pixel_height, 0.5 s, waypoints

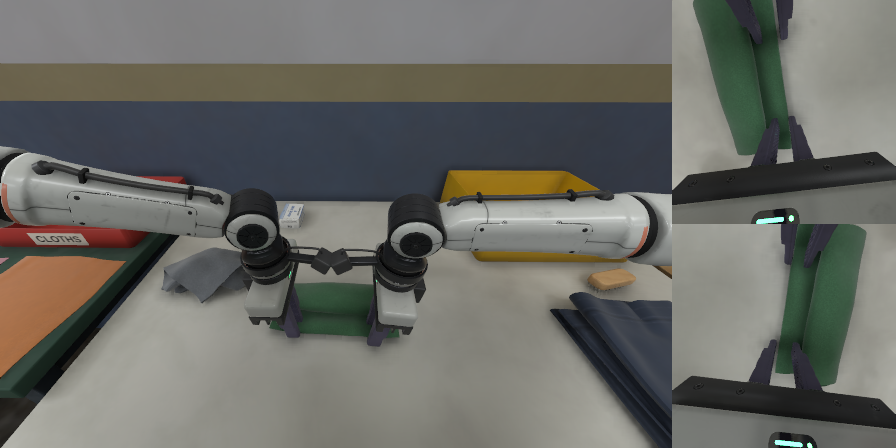R 71 433 267, -9 99 9, 7 -8 99, 29. L -79 433 278, 9 99 8, -7 9 -99, 19. Base. Head 0 36. Camera 450, 0 58 81, 100 0 0

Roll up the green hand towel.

R373327015501500500478 L293322015500500500488 B500500500 E500500
